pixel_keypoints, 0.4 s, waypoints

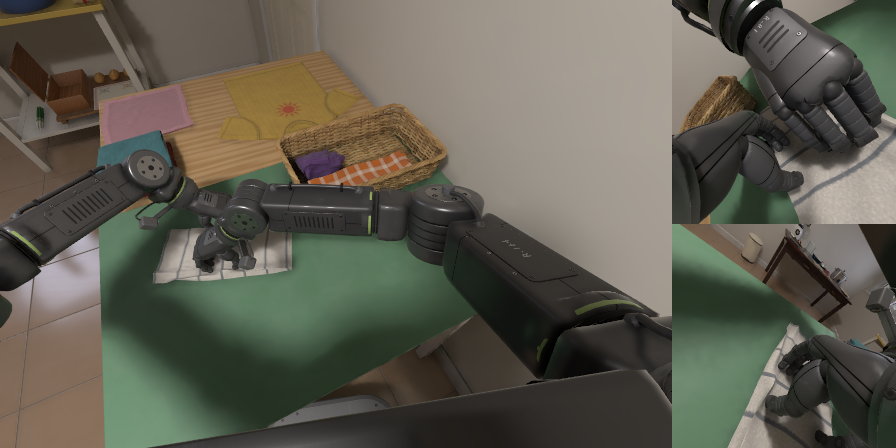R -233 87 619, -1 57 82, -100 3 -3, 38, tips 13 14 104, 18 65 106, 3 65 105, -11 65 103, -23 67 91. L -240 16 669, 0 57 82, -100 6 -4, 38, tips 13 -14 105, 18 -64 106, 3 -64 105, -10 -65 102, -23 -67 92. Base. Head -8 55. Camera 1371, 0 -57 -82

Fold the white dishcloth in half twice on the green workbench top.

R365515504399562503374563504t500503501i500495500m501496500r500495500l500495500 L374459504380511503404510503t500496500i500505500m500504500r500504500l500504500 B500500500
